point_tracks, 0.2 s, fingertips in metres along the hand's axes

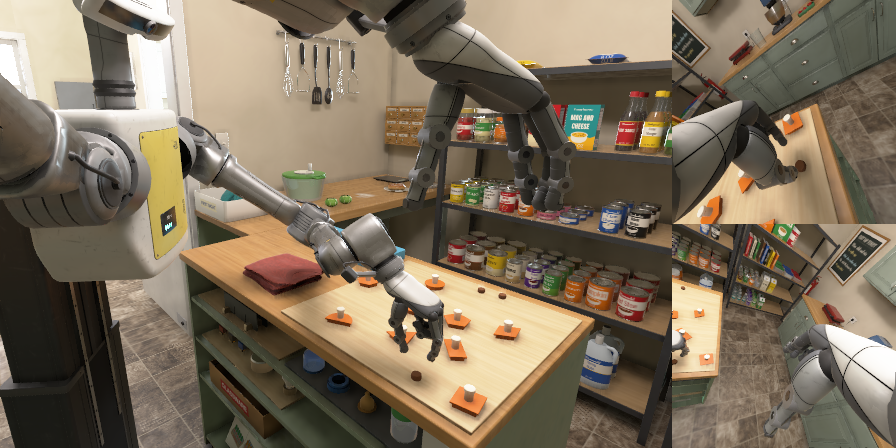R 131 -28 378, -1 96 29, 99 -2 10, 104, tips 9 -10 133, 25 112 135, 7 113 135, -11 113 131. L 153 238 752, 4 96 26, -86 -10 50, 22, tips 14 -24 134, 17 -77 136, 7 -47 80, -11 -44 71. Base. Camera 515, 0 -96 -28
0: (488.4, 56.9, 0.344)
1: (410.0, 194.2, 0.372)
2: (535.0, 192.2, 0.384)
3 thumb: (0.009, -0.010, 0.133)
4 index: (0.025, 0.112, 0.135)
5 middle: (0.007, 0.113, 0.135)
6 ring: (-0.011, 0.113, 0.131)
10: (417.0, 290.5, 0.721)
11: (405.8, 346.2, 0.762)
12: (427.1, 351.9, 0.742)
13 thumb: (0.014, -0.024, 0.134)
14 index: (0.017, -0.077, 0.136)
15 middle: (0.007, -0.047, 0.080)
16 ring: (-0.011, -0.044, 0.071)
base: (0.000, 0.000, 0.000)

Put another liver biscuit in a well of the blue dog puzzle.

0: (488.0, 56.8, 0.344)
1: (409.8, 193.9, 0.372)
2: (534.7, 191.9, 0.385)
10: (416.7, 291.8, 0.723)
11: (405.6, 347.3, 0.764)
12: (426.9, 353.0, 0.743)
14 index: (0.016, -0.077, 0.136)
15 middle: (0.007, -0.047, 0.079)
